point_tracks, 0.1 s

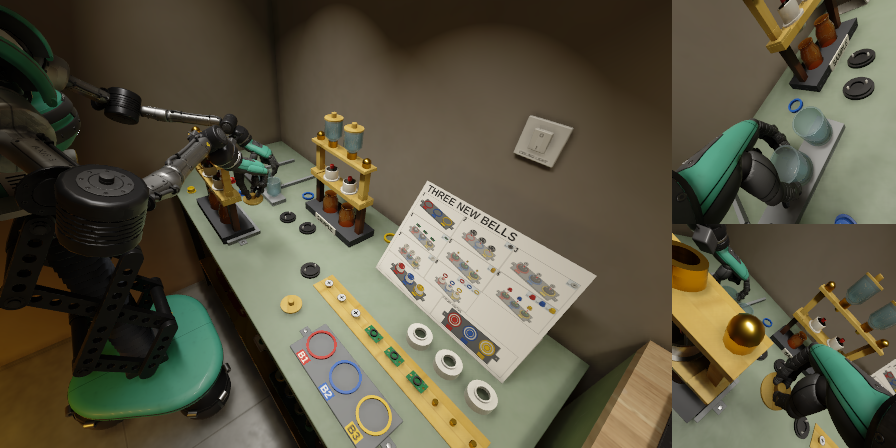R -241 -89 873, -5 78 62, 63 -46 63, 7, tips 14 33 124, 24 53 126, 6 56 125, -10 43 56, -22 41 51. L -283 -198 1194, -5 78 63, -99 4 -12, 49, tips 15 -12 125, 24 -76 125, 6 -76 125, -10 -40 62, -21 -40 55. Base. Camera 1443, 4 -78 -62
0: (245.8, 153.9, 0.798)
1: (247.8, 194.1, 0.864)
2: (255.3, 190.4, 0.881)
3: (0.014, 0.033, 0.124)
4: (0.024, 0.053, 0.126)
5: (0.006, 0.056, 0.125)
6: (-0.010, 0.043, 0.056)
7: (-0.022, 0.041, 0.051)
10: (260.0, 144.3, 1.118)
11: (254.3, 173.0, 1.190)
12: (272.2, 172.7, 1.198)
13: (0.015, -0.012, 0.125)
14: (0.024, -0.076, 0.125)
15: (0.006, -0.076, 0.125)
16: (-0.010, -0.040, 0.062)
17: (-0.021, -0.040, 0.055)
base: (0.000, 0.000, 0.000)

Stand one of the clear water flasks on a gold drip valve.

0: (245.8, 153.8, 0.798)
1: (248.7, 193.6, 0.867)
2: (254.3, 190.8, 0.879)
3: (0.016, 0.042, 0.122)
4: (0.022, 0.049, 0.124)
5: (0.006, 0.053, 0.124)
6: (-0.011, 0.043, 0.056)
7: (-0.021, 0.041, 0.052)
10: (259.5, 139.8, 1.107)
11: (255.8, 168.9, 1.180)
12: (269.9, 168.7, 1.186)
13: (0.016, -0.023, 0.124)
14: (0.023, -0.069, 0.124)
15: (0.006, -0.070, 0.124)
16: (-0.010, -0.040, 0.059)
17: (-0.021, -0.040, 0.053)
